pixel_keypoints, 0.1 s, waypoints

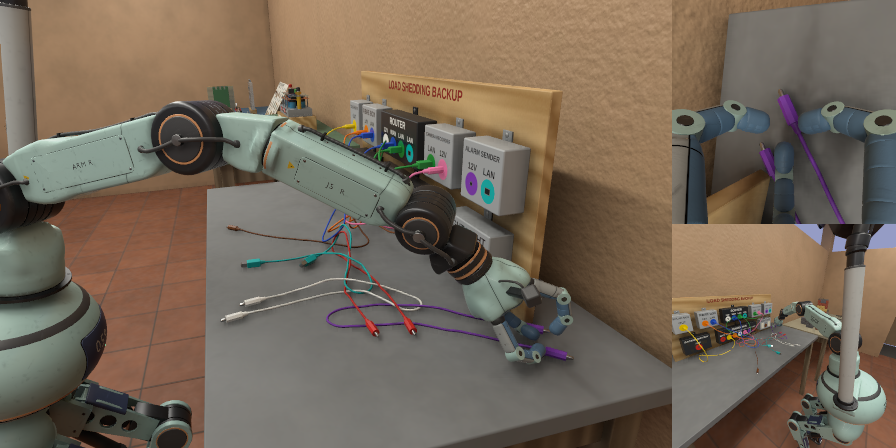R 300 167 659, 71 69 14, -68 63 37, 27, tips 0 -22 133, 18 11 132, -18 11 133. Base. Camera 424, -4 -93 -35

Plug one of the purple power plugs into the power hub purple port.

R656599503726667503696696505t500500500i500501501m500500500 B500501500
